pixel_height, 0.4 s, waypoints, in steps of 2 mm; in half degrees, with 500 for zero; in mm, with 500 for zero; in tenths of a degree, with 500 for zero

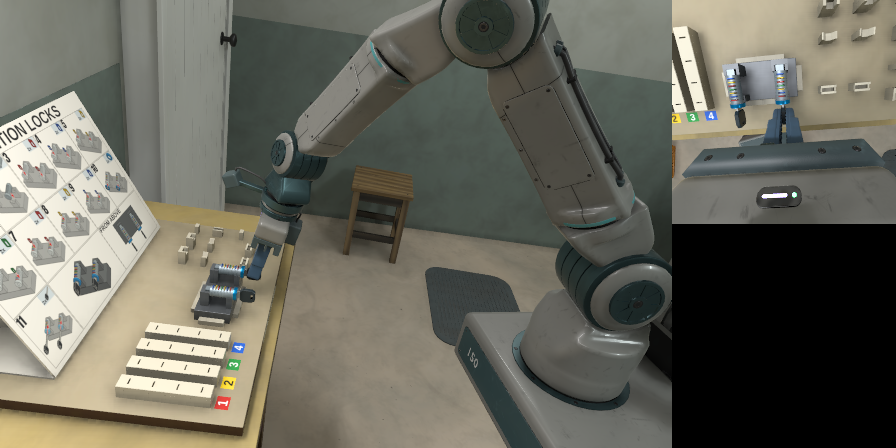R -70 495 728, -24 97 0, 3 0 100, 6. Base. Camera 1390, 7 47 88, 99 -14 0

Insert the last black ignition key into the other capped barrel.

R255269447500500500515 B500500500
